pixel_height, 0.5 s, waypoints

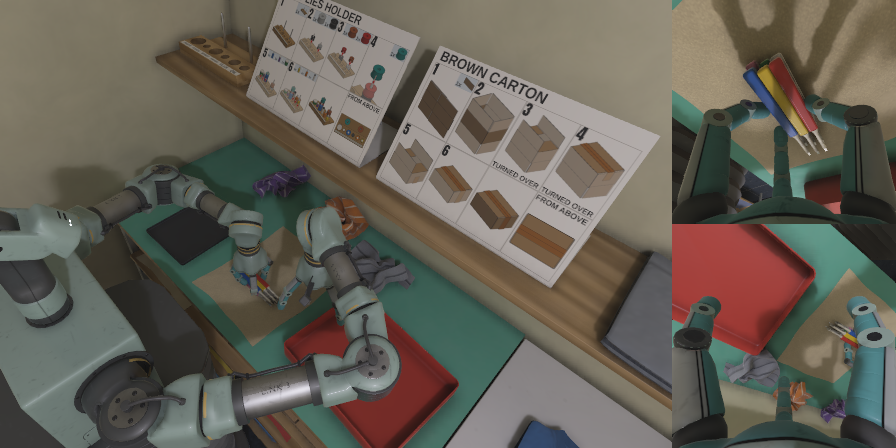R 5 850 586, 0 100 0, -71 0 70, 142, tips 0 -82 147, 71 41 147, -71 41 147. L -174 1013 743, 0 100 0, 71 0 71, 39, tips 0 34 147, 19 -16 144, -18 -15 144. Base. Camera 1043, 4 71 70, 100 -6 0

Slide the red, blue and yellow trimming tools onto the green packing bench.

R315297194500500500500 L252282031500500500503t500501500i501499500m498499500 B500500500
